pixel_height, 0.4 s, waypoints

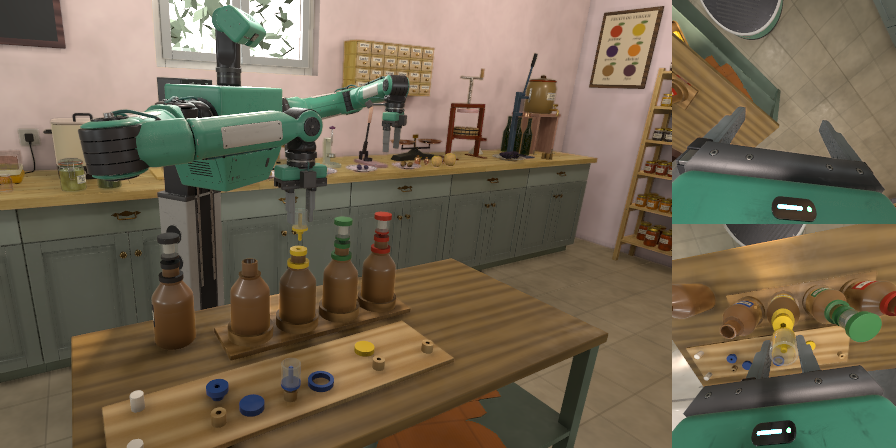R -70 291 972, 0 100 0, 85 0 52, 36. L 206 197 1582, 0 100 0, 41 0 91, 110. Base. Camera 578, 1 30 95, 100 -4 0

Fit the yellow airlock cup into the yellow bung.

R298219281500500500490 L390146381 B500500500
